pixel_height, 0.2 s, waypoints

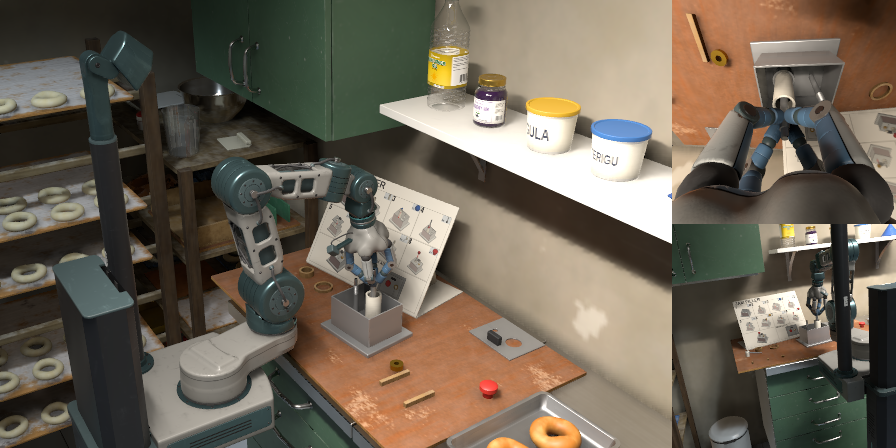R 87 941 1660, 16 98 13, 12 -15 98, 8, tips 0 -12 156, 14 0 156, 0 14 156, -13 0 156. Base. Camera 1117, 0 43 90, 100 0 0

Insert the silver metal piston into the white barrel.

R372282160500500499492t500514492i478500486m500478487r522500486 B500500500
